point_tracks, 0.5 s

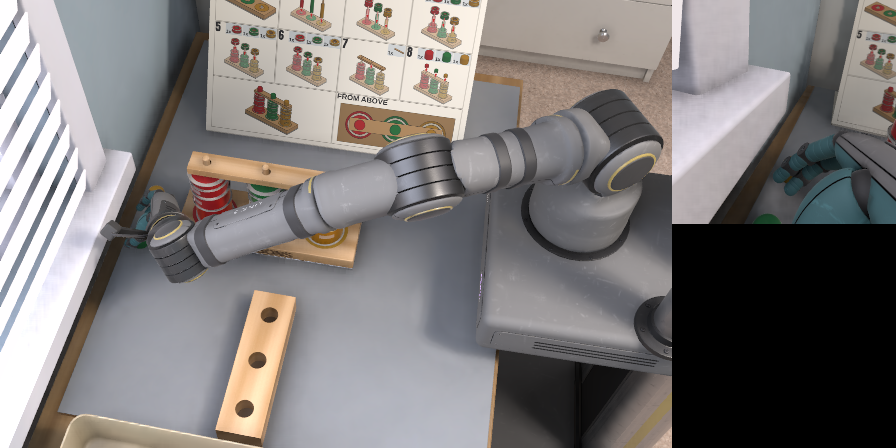R -290 2 1238, -61 31 73, 24 -80 55, 48, tips 13 9 105, 20 70 106, 5 69 106. Base. Camera 1848, 2 -56 -83
0: (176.0, 196.6, 1.151)
1: (128.6, 243.1, 1.220)
2: (146.0, 205.6, 1.257)
3: (0.013, 0.009, 0.105)
4: (0.020, 0.070, 0.106)
5: (0.005, 0.069, 0.106)
base: (0.000, 0.000, 0.000)

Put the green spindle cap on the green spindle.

0: (176.8, 201.4, 1.165)
1: (130.4, 245.5, 1.235)
2: (145.9, 211.6, 1.269)
3: (0.013, 0.014, 0.105)
4: (0.020, 0.067, 0.106)
5: (0.005, 0.063, 0.106)
